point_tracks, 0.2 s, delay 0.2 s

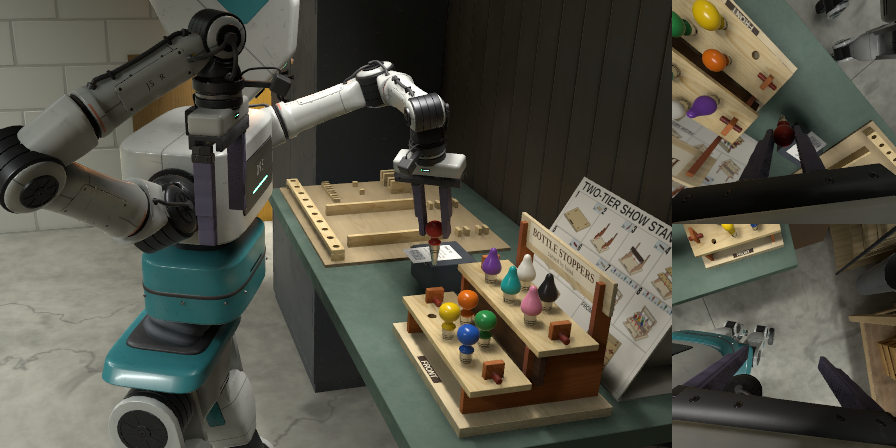R -161 -9 1124, -2 93 37, -17 36 -92, 128. L 196 10 1551, 14 82 56, -91 -12 40, 36. Base. Camera 786, 2 -93 -37
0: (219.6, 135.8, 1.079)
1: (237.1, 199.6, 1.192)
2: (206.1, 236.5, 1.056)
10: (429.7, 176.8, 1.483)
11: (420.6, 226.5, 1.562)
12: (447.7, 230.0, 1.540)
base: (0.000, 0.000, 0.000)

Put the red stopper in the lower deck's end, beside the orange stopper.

0: (219.5, 135.9, 1.079)
1: (237.1, 199.6, 1.192)
2: (206.1, 236.7, 1.056)
10: (433.0, 197.2, 1.390)
11: (431.0, 249.8, 1.463)
12: (440.9, 252.1, 1.454)
